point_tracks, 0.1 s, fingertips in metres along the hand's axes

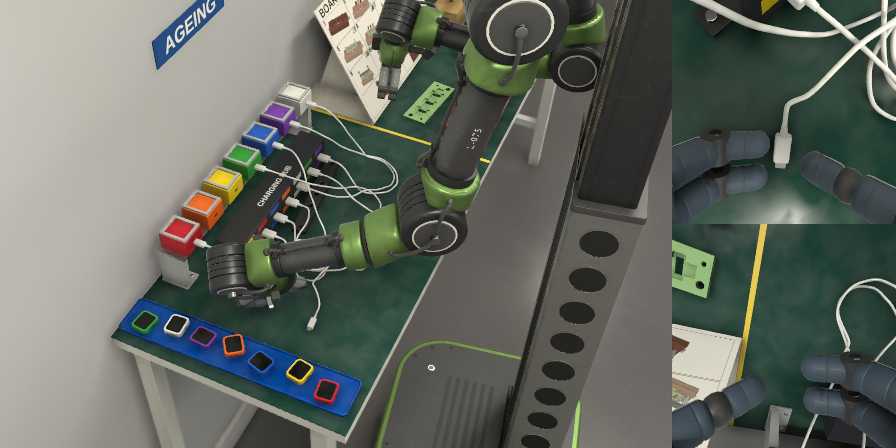R 111 -288 1851, -8 69 72, -12 71 -69, 22, tips 0 -20 130, 12 19 131, -12 19 131. L -125 137 1631, -9 34 94, 97 -20 16, 19, tips 0 19 129, 12 -17 131, -12 -17 131. Base. Camera 1292, 0 -69 -72
0: (393.6, 42.1, 1.764)
1: (387.3, 83.0, 1.866)
2: (385.7, 94.9, 1.837)
3 thumb: (0.000, -0.020, 0.130)
4 index: (0.012, 0.019, 0.131)
5 middle: (-0.012, 0.019, 0.131)
10: (270.2, 277.2, 1.519)
11: (279.2, 293.0, 1.634)
12: (259.0, 297.3, 1.628)
13 thumb: (0.000, 0.019, 0.129)
14 index: (0.012, -0.017, 0.131)
15 middle: (-0.012, -0.017, 0.131)
base: (0.000, 0.000, 0.000)

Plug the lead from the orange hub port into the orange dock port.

0: (393.6, 42.1, 1.765)
1: (387.3, 83.1, 1.866)
2: (385.7, 94.8, 1.837)
5 middle: (-0.012, 0.020, 0.131)
10: (269.7, 279.1, 1.534)
11: (278.7, 294.5, 1.649)
12: (258.9, 298.8, 1.643)
14 index: (0.012, -0.018, 0.131)
